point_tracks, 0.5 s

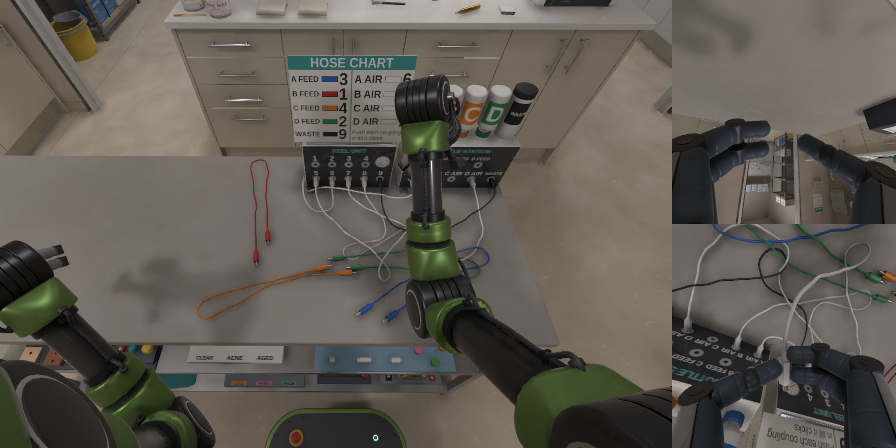R 193 -116 737, -4 49 87, -87 40 -27, 5, tips 0 -10 126, 12 11 129, -12 12 130. L -582 74 629, -32 -8 94, -91 30 -28, 26, tips 0 22 130, 12 -21 130, -12 -21 131. Base. Head 0 54. Camera 1566, 0 -58 -81
0: (436.5, 133.5, 0.632)
1: (424.1, 170.2, 0.740)
2: (415.4, 174.1, 0.733)
3: (0.000, -0.010, 0.126)
4: (0.012, 0.011, 0.129)
5: (-0.012, 0.012, 0.130)
10: (-6.1, 275.5, 0.516)
11: (21.3, 265.2, 0.623)
12: (49.3, 257.1, 0.636)
13: (0.000, 0.022, 0.130)
14: (0.012, -0.021, 0.130)
15: (-0.012, -0.021, 0.131)
base: (0.000, 0.000, 0.000)
head: (-0.002, 0.950)

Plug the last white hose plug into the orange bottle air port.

0: (476.1, 137.8, 0.692)
1: (461.3, 173.3, 0.796)
2: (453.6, 174.4, 0.794)
3: (0.000, 0.005, 0.115)
4: (0.012, -0.003, 0.122)
5: (-0.012, -0.003, 0.121)
10: (-6.1, 275.4, 0.516)
11: (21.3, 265.2, 0.623)
12: (49.3, 257.1, 0.636)
14: (0.012, -0.022, 0.131)
15: (-0.012, -0.022, 0.131)
head: (0.001, 0.950)
